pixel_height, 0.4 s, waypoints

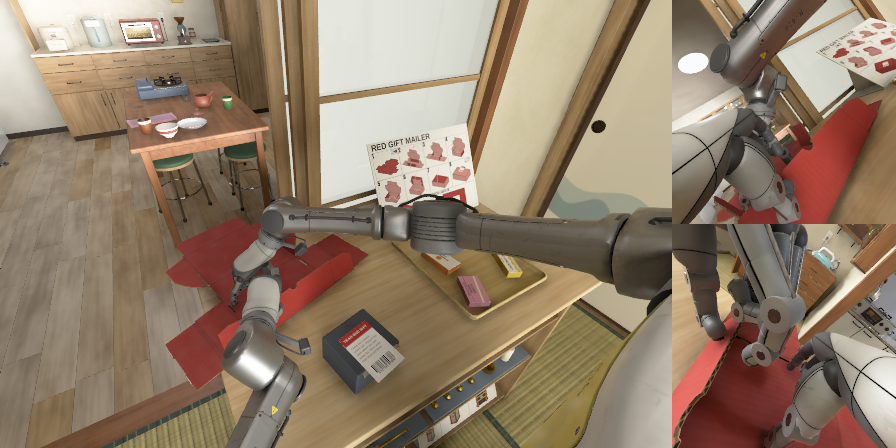R -197 645 553, -1 100 2, -85 0 -52, 59, tips 11 1 134, 14 106 134, 7 47 80, -11 43 71. L -132 590 496, -5 81 59, 7 59 -80, 22, tips 16 -25 119, 17 -79 124, 6 -47 81, -11 -44 72. Base. Camera 667, 1 60 80, 100 -1 0

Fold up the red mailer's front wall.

R257298000500500497480t501504500i505484502m500500499r500500499 L267296049500500501497t500499503i500500500m500500500r500500499 B500500500
